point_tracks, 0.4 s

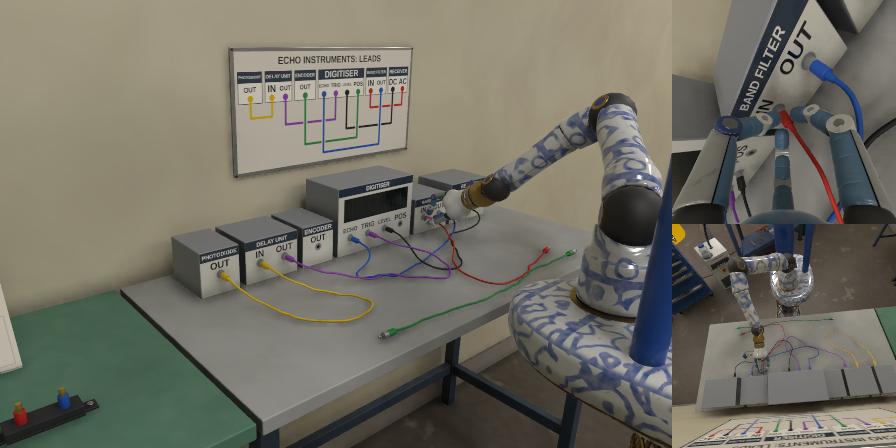R 282 -23 1662, -53 29 80, 33 94 -11, 16, tips 0 -12 144, 17 7 146, -17 7 146. Base. Camera 1435, 2 -95 -33
0: (459.7, 202.4, 1.566)
1: (428.6, 209.5, 1.664)
2: (433.0, 221.1, 1.660)
3: (0.000, -0.012, 0.144)
4: (0.017, 0.007, 0.146)
5: (-0.017, 0.007, 0.146)
base: (0.000, 0.000, 0.000)

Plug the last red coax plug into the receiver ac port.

0: (472.7, 192.5, 1.513)
1: (442.8, 197.4, 1.619)
2: (448.1, 213.7, 1.612)
3: (0.000, -0.022, 0.146)
4: (0.020, 0.011, 0.147)
5: (-0.020, 0.011, 0.147)
base: (0.000, 0.000, 0.001)
